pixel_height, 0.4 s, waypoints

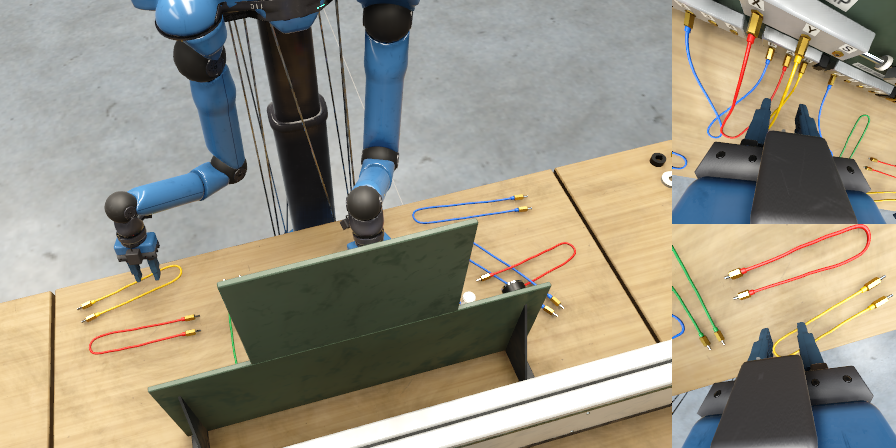R -562 1341 795, 2 97 -26, -100 0 -7, 37. L 21 1253 698, 9 92 -38, -91 -8 -41, 37. Base. Camera 1473, -5 82 57, 100 6 0

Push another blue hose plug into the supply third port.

R147274132 L365252210492428529501
